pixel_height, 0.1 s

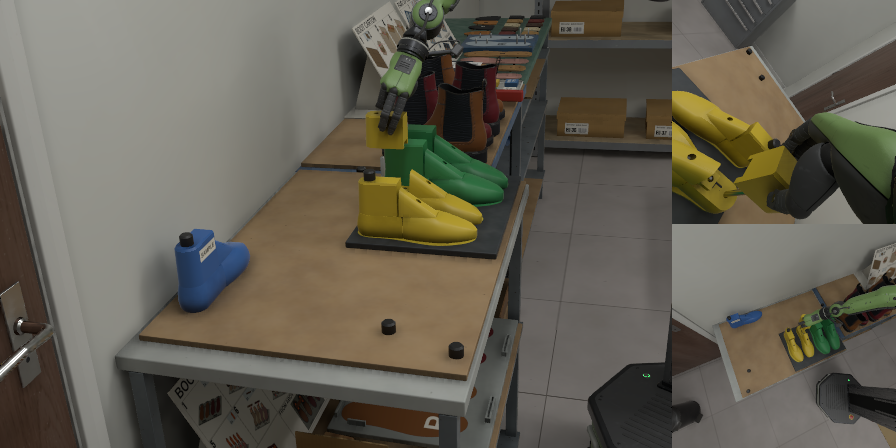R 77 521 1652, -34 93 10, -31 -1 -95, 34, tips 15 22 124, 24 71 125, 6 72 125, -10 42 56. Base. Camera 746, -3 41 91, 100 7 0

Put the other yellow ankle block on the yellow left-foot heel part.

R393121228500497500485t506545480i497474491m499476490r500500500
